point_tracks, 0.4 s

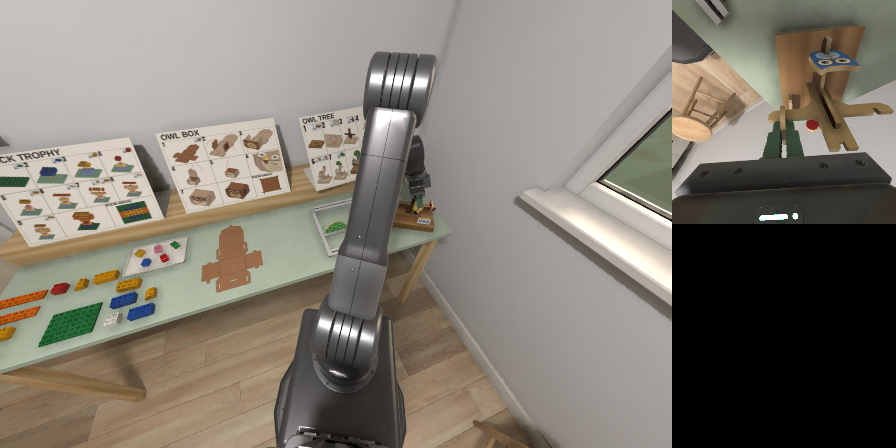R 316 -78 842, 37 69 63, 19 -72 67, 6. Base. Camera 711, 0 -68 -73
0: (414.5, 176.0, 0.766)
1: (419.3, 204.4, 0.833)
2: (418.9, 199.9, 0.850)
base: (0.000, 0.000, 0.000)

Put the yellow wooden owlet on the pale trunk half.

0: (414.7, 176.1, 0.767)
1: (419.6, 206.6, 0.826)
2: (418.8, 197.9, 0.859)
